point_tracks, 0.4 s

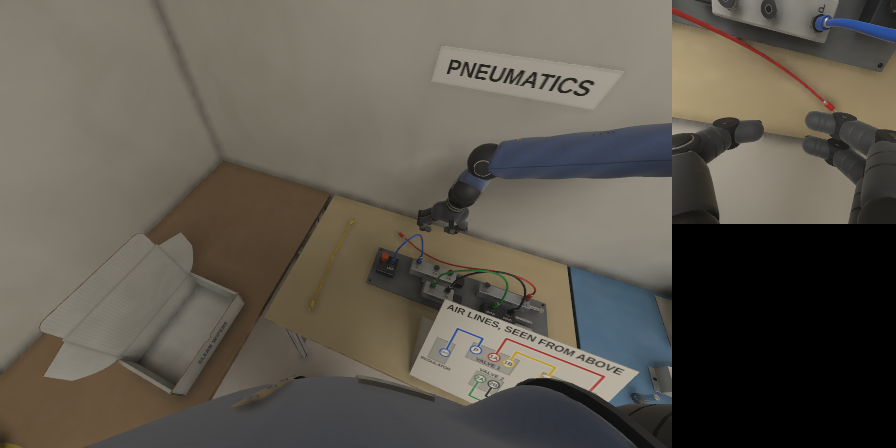R 373 17 962, 4 43 90, -97 -20 14, 42, tips 0 -33 159, 15 31 160, -15 32 160. Base. Camera 925, 0 -60 -80
0: (447.5, 212.6, 0.854)
1: (444.8, 229.3, 0.958)
2: (427.5, 225.9, 0.966)
3: (0.000, -0.033, 0.159)
4: (0.015, 0.031, 0.160)
5: (-0.015, 0.032, 0.160)
base: (0.000, 0.000, 0.000)

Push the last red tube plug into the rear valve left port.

0: (427.9, 209.7, 0.906)
1: (426.5, 224.5, 1.013)
2: (411.0, 227.2, 1.009)
3: (0.000, -0.034, 0.159)
